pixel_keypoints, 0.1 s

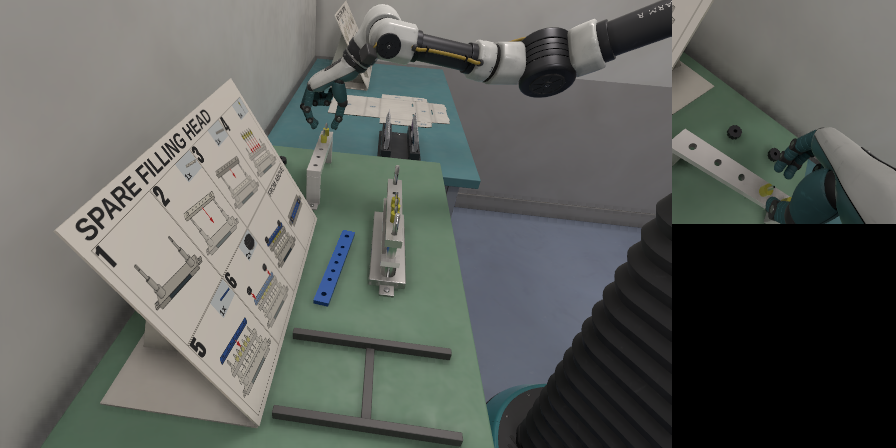R -26 -224 889, -5 81 59, -99 -12 7, 28, tips 16 25 124, 24 68 125, 6 68 125, -10 40 66, -21 39 59. Base. Camera 470, 6 -81 -59

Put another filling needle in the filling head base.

R489276512499361511475356511t500500499i500501501m500501500r500500500l499500500 B500500500
